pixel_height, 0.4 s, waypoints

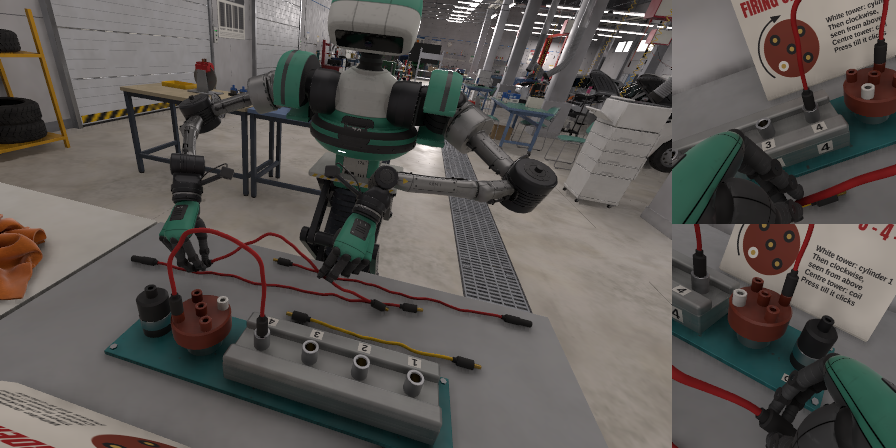R -250 454 587, 31 95 -5, -17 1 -99, 12, tips 14 34 124, 25 60 125, 7 61 124, -10 43 56, -22 42 51. L 28 408 529, -33 94 4, 15 1 99, 0, tips 16 -37 126, 25 -52 126, 6 -49 125, -10 -43 56, -22 -42 51. Base. Camera 523, 6 48 88, 99 -11 0

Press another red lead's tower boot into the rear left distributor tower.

R177267044505500531488t506534484i497484494m498483491r500500500l501499501 L306284068497501481500t506451470i491525487m498519487r499501500l501501501 B500500500
